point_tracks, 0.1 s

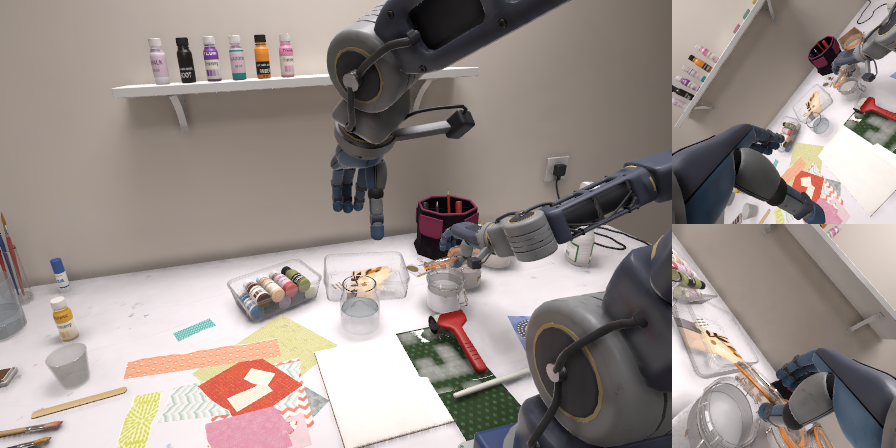R 259 69 899, -16 65 74, -39 -73 56, 35, tips 13 16 104, 17 63 105, 3 63 105, -10 64 102. L 37 -9 510, 5 92 38, 22 36 -91, 81, tips 13 10 103, 18 -89 104, 3 -89 105, -11 -90 102. Camera 1286, -5 -92 -38
0: (472.5, 218.3, 0.810)
1: (457.3, 263.3, 0.883)
2: (443.9, 244.3, 0.914)
3: (0.013, 0.016, 0.104)
4: (0.017, 0.063, 0.105)
5: (0.003, 0.063, 0.105)
6: (-0.010, 0.064, 0.102)
10: (361.8, 119.7, 0.464)
11: (376.4, 230.9, 0.464)
12: (353.4, 203.5, 0.555)
13: (0.013, 0.010, 0.103)
14: (0.018, -0.089, 0.104)
15: (0.003, -0.089, 0.105)
16: (-0.011, -0.090, 0.102)

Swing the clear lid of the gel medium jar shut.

0: (470.8, 221.3, 0.805)
1: (458.2, 265.3, 0.881)
2: (446.1, 245.8, 0.913)
3: (0.013, 0.015, 0.105)
5: (0.003, 0.064, 0.105)
6: (-0.011, 0.064, 0.102)
10: (361.8, 119.8, 0.464)
11: (376.4, 231.0, 0.464)
12: (353.3, 203.5, 0.555)
